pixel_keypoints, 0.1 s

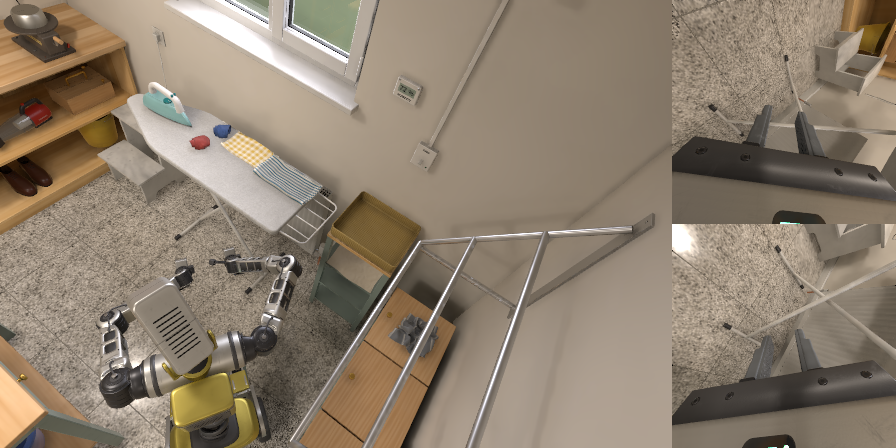R -522 155 1743, -38 -12 92, -15 -97 -19, 31. L -710 197 1669, -38 -13 92, -14 -97 -19, 33. Base. Camera 2195, 18 -57 -80

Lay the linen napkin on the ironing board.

R395556506 L348573507 B500500500
